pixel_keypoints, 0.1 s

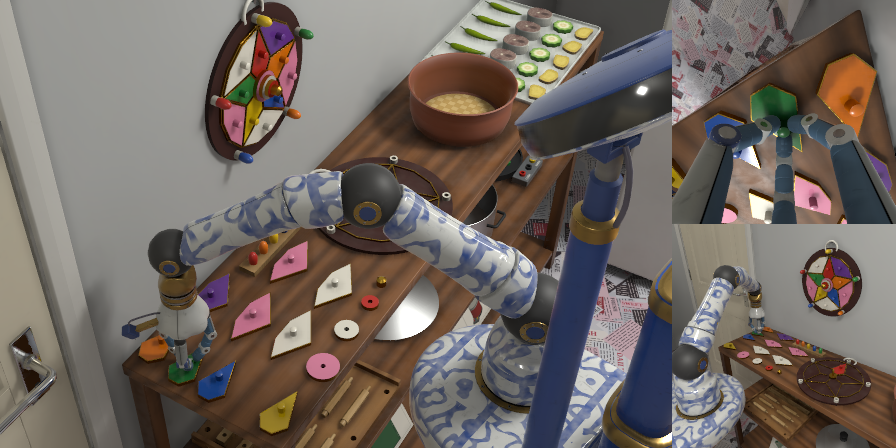R -255 230 1690, 0 74 67, 3 -67 74, 11, tips 0 -13 147, 11 7 147, -12 7 147. Base. Camera 2179, 0 -73 -68

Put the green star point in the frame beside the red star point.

R345627501353704503354691499t500508496i491495495m509494495 B500500500
